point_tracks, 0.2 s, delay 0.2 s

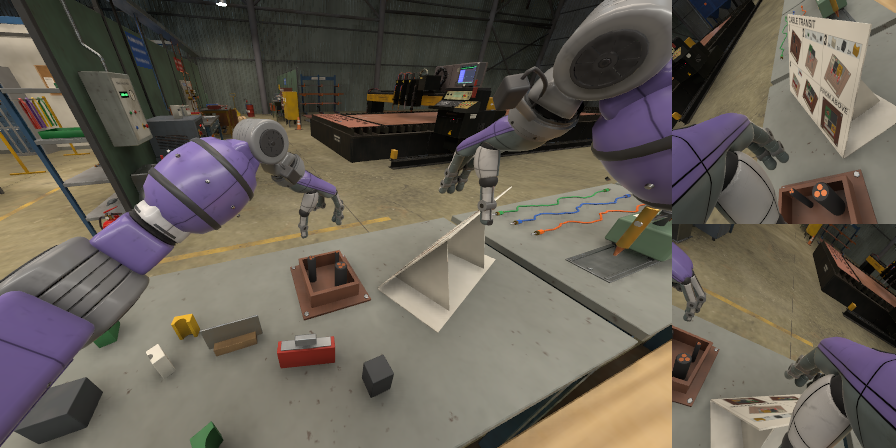R 217 -40 380, 0 86 51, -8 -51 85, 96, tips 15 -12 123, 21 106 124, 4 106 125, -13 107 122. L -33 3 514, 0 86 52, -76 34 -56, 77, tips 15 -1 124, 24 -92 126, 6 -94 125, -10 -40 66. Base. Head -5 31. Camera 519, 0 -86 -51
0: (487.8, 122.2, 0.318)
1: (485.5, 215.9, 0.330)
2: (445.6, 186.5, 0.429)
3: (0.015, -0.012, 0.123)
4: (0.021, 0.106, 0.124)
5: (0.004, 0.106, 0.125)
6: (-0.013, 0.107, 0.122)
10: (318.4, 173.4, 0.452)
11: (302.7, 231.7, 0.487)
12: (336.4, 217.2, 0.541)
13: (0.015, -0.001, 0.124)
14: (0.024, -0.092, 0.126)
15: (0.006, -0.094, 0.125)
16: (-0.010, -0.040, 0.066)
base: (0.000, 0.000, 0.000)
head: (-0.083, 0.539)

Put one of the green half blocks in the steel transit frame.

0: (487.9, 122.1, 0.318)
1: (485.7, 215.9, 0.330)
2: (445.7, 186.5, 0.429)
10: (271.2, 187.5, 0.447)
11: (261.9, 247.7, 0.475)
12: (294.0, 227.8, 0.543)
15: (0.006, -0.093, 0.125)
